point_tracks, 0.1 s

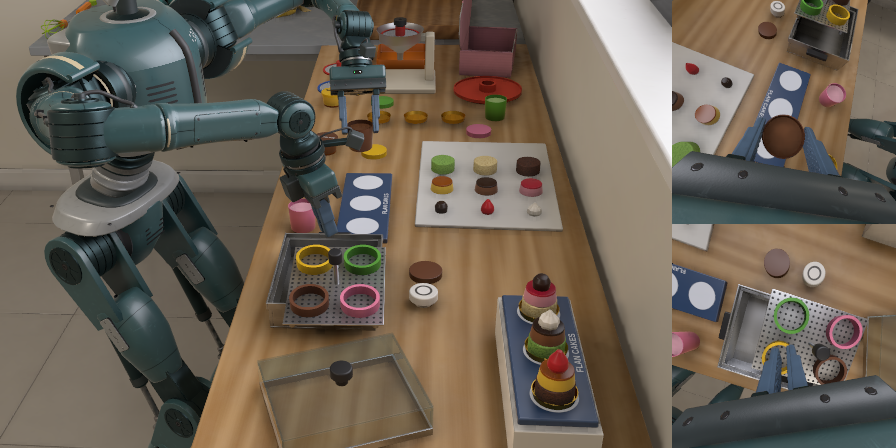R -14 3 1371, 26 79 55, 43 42 -80, 9. L 48 -194 1687, 5 99 -10, -100 5 -1, 51. Base. Camera 838, -4 -86 -51
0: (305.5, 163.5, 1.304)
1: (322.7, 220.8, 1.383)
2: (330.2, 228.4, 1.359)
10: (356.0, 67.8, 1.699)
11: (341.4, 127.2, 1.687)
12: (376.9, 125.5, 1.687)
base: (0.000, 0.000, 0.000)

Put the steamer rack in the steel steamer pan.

0: (308.4, 160.8, 1.274)
1: (320.1, 212.1, 1.371)
2: (337.9, 231.1, 1.320)
10: (355.9, 67.7, 1.698)
11: (342.8, 127.0, 1.687)
12: (375.4, 125.4, 1.687)
